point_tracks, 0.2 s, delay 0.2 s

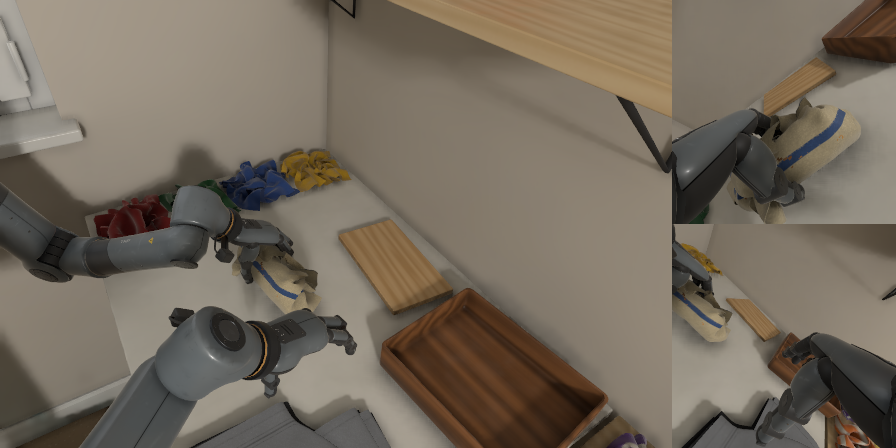R -47 196 660, 11 68 72, 73 -54 41, 96, tips 18 -13 122, 29 105 124, 6 107 124, -18 107 121. L -140 90 937, 1 75 66, -81 39 -43, 65, tips 17 -5 123, 27 -86 125, 6 -86 125, -16 -84 121. Camera 740, 3 -77 -64
0: (287.5, 314.4, 0.574)
1: (270.7, 387.3, 0.637)
2: (332.2, 333.6, 0.684)
3: (0.018, -0.013, 0.122)
4: (0.029, 0.105, 0.124)
5: (0.006, 0.107, 0.124)
6: (-0.018, 0.107, 0.121)
10: (259.6, 223.0, 0.858)
11: (248.0, 276.4, 0.919)
12: (284.5, 258.5, 0.956)
13: (0.017, -0.005, 0.123)
14: (0.027, -0.086, 0.125)
15: (0.006, -0.086, 0.125)
16: (-0.016, -0.084, 0.121)

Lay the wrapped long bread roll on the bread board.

0: (287.4, 314.5, 0.574)
1: (270.6, 387.3, 0.637)
2: (332.1, 333.7, 0.684)
3: (0.017, -0.013, 0.122)
4: (0.029, 0.107, 0.124)
10: (266.6, 221.3, 0.860)
11: (258.3, 272.9, 0.924)
12: (288.3, 258.3, 0.954)
13: (0.017, -0.018, 0.123)
14: (0.027, -0.080, 0.125)
15: (0.006, -0.083, 0.125)
16: (-0.016, -0.082, 0.121)
